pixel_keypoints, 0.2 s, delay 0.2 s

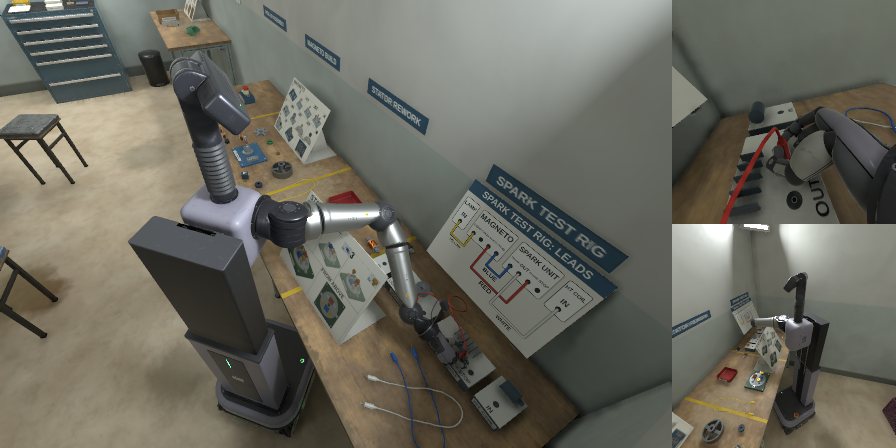R 376 382 913, 86 35 38, 1 72 -70, 3, tips 16 27 90, 16 47 91, 6 38 53, -8 37 46. Base. Camera 986, 3 -68 -73

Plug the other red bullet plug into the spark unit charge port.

R597683507626692503628700510t500511495i502490494m500500500r500500500 B500500500
